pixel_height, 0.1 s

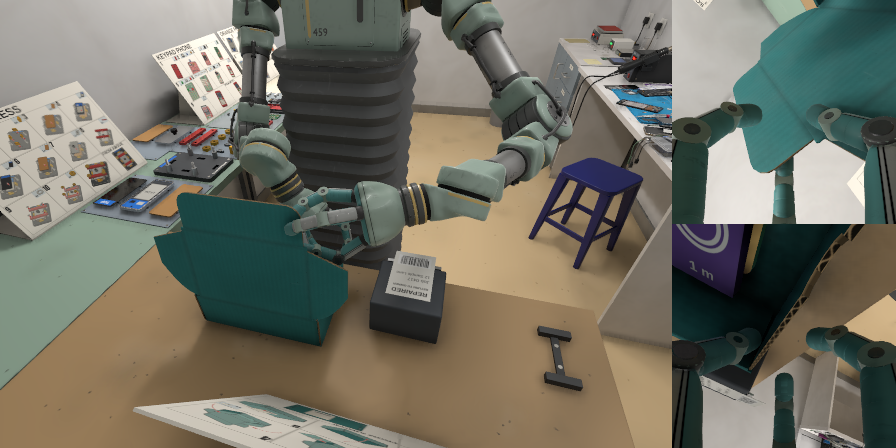R -32 495 540, 45 86 -23, 34 7 94, 44, tips 0 -30 146, 26 15 147, -26 15 146. L -66 323 410, -98 18 -6, 19 96 -23, 43, tips 0 30 147, 26 -15 147, -26 -15 147. Base. Camera 555, -3 61 79, 100 4 0

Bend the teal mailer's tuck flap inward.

R330255060t500500500i500500500m500500500 L301227226452509497499t500500500i500500500m499500500 B500500500
